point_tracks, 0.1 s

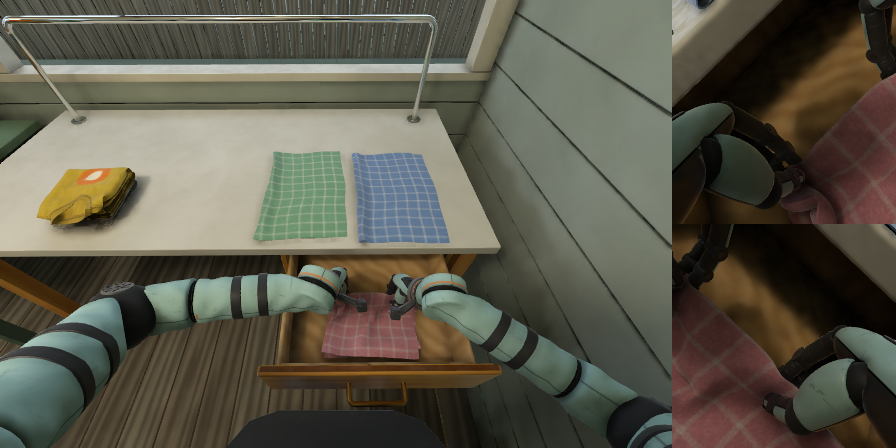R 138 187 668, -16 71 68, -12 -70 70, 0, tips 14 36 102, 18 48 104, 4 49 104. L 17 172 668, 16 71 69, -12 70 -70, 0, tips 14 -37 102, 19 -48 105, 3 -45 103. Base. Head 0 43. Camera 1363, 0 -64 -77
0: (408.6, 270.4, 0.587)
1: (392.8, 303.4, 0.661)
2: (390.6, 296.1, 0.675)
3: (0.014, 0.036, 0.102)
4: (0.018, 0.048, 0.104)
5: (0.004, 0.049, 0.104)
10: (333.9, 263.6, 0.585)
11: (341.4, 297.3, 0.661)
12: (342.3, 290.0, 0.675)
13: (0.014, -0.037, 0.102)
14: (0.019, -0.048, 0.105)
15: (0.003, -0.045, 0.103)
base: (0.000, 0.000, 0.000)
head: (0.000, 0.751)

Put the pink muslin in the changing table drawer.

0: (407.1, 271.4, 0.594)
1: (391.1, 301.6, 0.674)
2: (389.0, 294.1, 0.688)
3: (0.015, 0.048, 0.097)
4: (0.017, 0.039, 0.101)
5: (0.004, 0.046, 0.102)
10: (333.8, 263.5, 0.600)
11: (341.5, 294.3, 0.680)
12: (342.4, 287.0, 0.693)
13: (0.015, -0.049, 0.096)
14: (0.017, -0.036, 0.100)
15: (0.004, -0.043, 0.102)
head: (-0.003, 0.752)
